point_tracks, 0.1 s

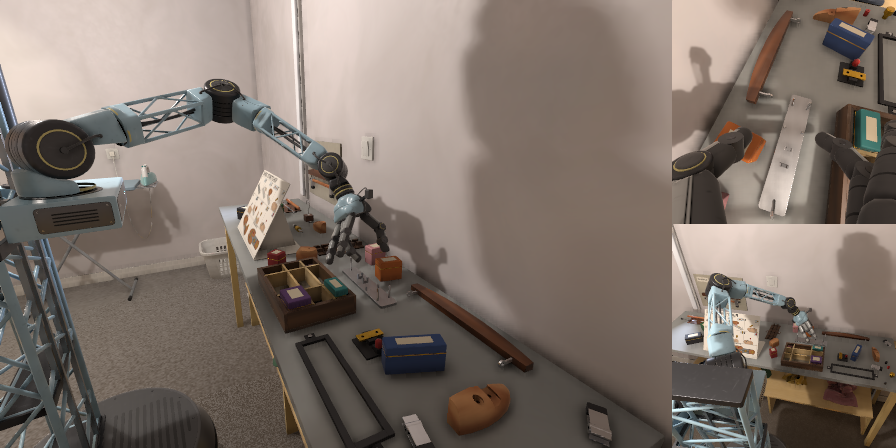R 99 75 930, 39 89 -23, -79 19 -59, 85, tips 0 -55 176, 30 125 157, 0 53 178, -30 125 157. Camera 463, -2 -95 -30
0: (352.4, 212.3, 0.957)
1: (381.7, 244.5, 0.960)
2: (355.4, 253.3, 0.899)
3: (0.000, -0.055, 0.176)
4: (0.030, 0.125, 0.157)
5: (0.000, 0.053, 0.178)
6: (-0.030, 0.125, 0.157)

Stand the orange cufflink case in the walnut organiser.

0: (362.5, 210.5, 0.980)
1: (390.0, 243.7, 0.973)
2: (361.3, 250.5, 0.923)
3: (0.000, -0.056, 0.176)
5: (0.000, 0.054, 0.178)
